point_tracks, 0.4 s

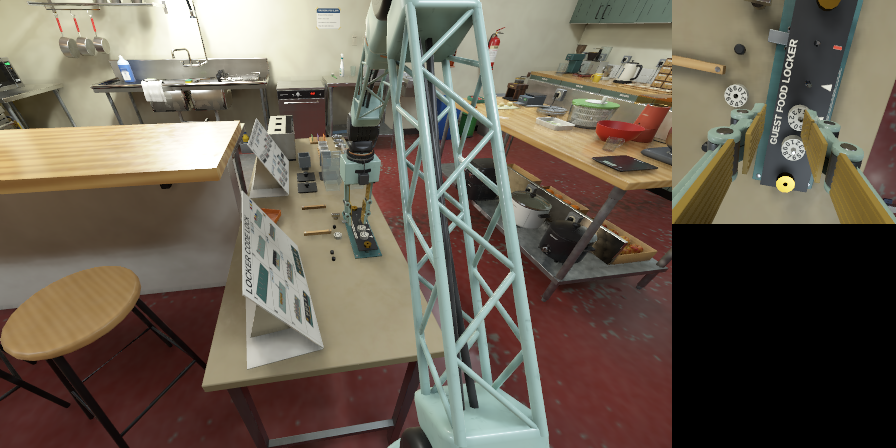R 78 -25 1034, 0 80 59, 98 -12 17, 44. Base. Head -31 36. Camera 680, 0 -81 -59
0: (357.3, 188.4, 0.963)
1: (347.4, 217.3, 1.029)
2: (363.7, 215.4, 1.040)
base: (0.000, 0.000, 0.000)
head: (-0.538, 0.629)

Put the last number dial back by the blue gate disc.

0: (338.0, 196.5, 0.978)
1: (329.4, 224.3, 1.045)
2: (345.8, 222.8, 1.053)
